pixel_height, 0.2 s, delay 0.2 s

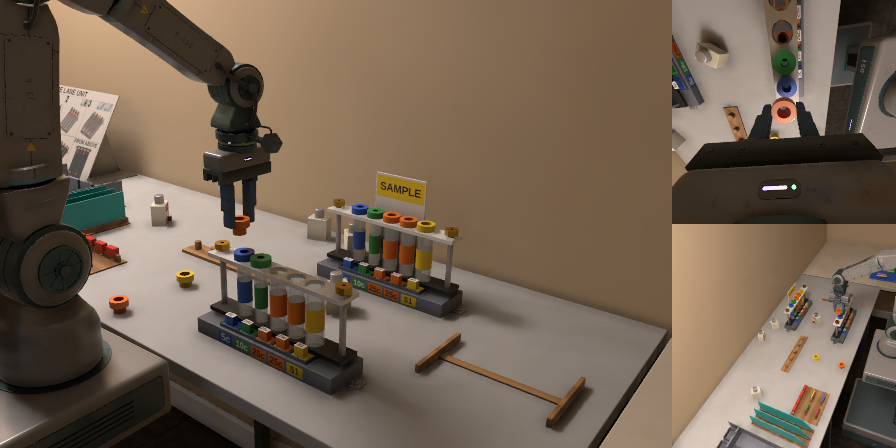R -159 366 1055, -1 100 0, -63 0 -78, 34. Base. Camera 582, 1 33 94, 100 -2 0

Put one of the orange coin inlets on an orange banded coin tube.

R276244193500500500491 B500500500
